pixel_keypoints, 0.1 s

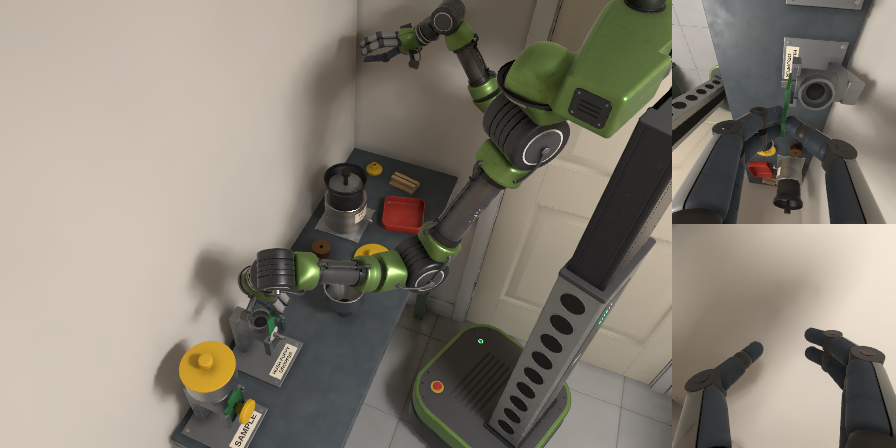R 86 -466 1560, -96 24 17, -21 -15 -97, 45, tips 0 -32 146, 12 31 146, -12 31 146. L -144 191 1314, 16 54 83, -90 -26 34, 0, tips 0 8 145, 12 -8 146, -12 -8 147. Base. Camera 1376, -1 -66 -75

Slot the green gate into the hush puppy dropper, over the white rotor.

R573225500532252500528237500t500500499i500500500m500500500 L422591514432624512439628512t500485493i500512495m500513494 B500500500
